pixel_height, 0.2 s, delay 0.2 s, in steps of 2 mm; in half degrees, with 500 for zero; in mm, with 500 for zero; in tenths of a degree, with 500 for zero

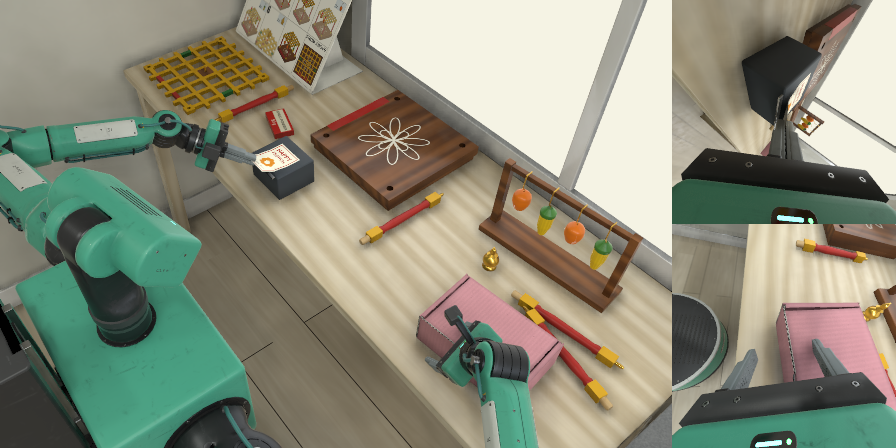R 212 1075 649, -24 74 63, 69 -33 65, 81. L -207 1055 1150, 91 41 -4, 40 -86 30, 0. Base. Camera 1894, 0 75 67, 100 0 0

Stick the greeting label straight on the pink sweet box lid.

R446345407498500501499 L251147434500500500499 B500500500
